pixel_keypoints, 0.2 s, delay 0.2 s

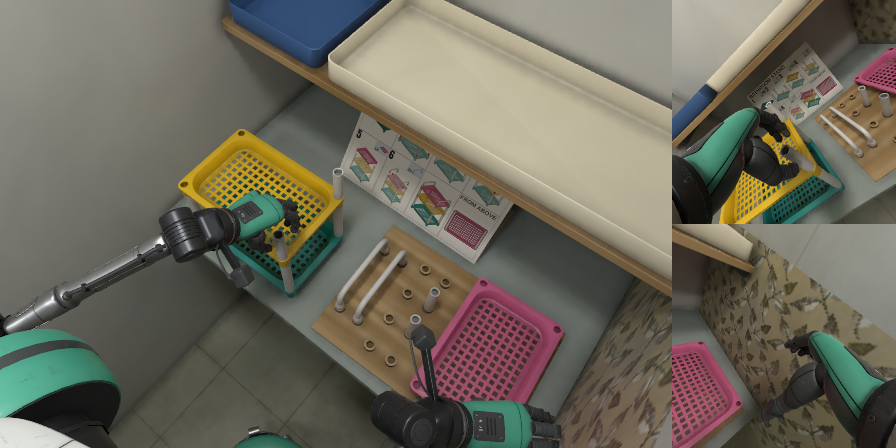R 244 283 727, 34 39 86, 94 -7 -34, 96, tips 15 -12 123, 21 106 124, 4 106 125, -13 107 122, -28 104 102. L -102 21 914, 17 35 92, -71 70 -14, 42, tips 15 -17 124, 24 -74 126, 5 -74 125, -10 -41 60, -22 -40 54. Camera 1094, 0 -50 -87

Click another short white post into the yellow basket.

R666785501629789501714796501t500500500i500500500r500500500 L459522493462572495490534492t500502500i500496500m501496500r500501504l500501504
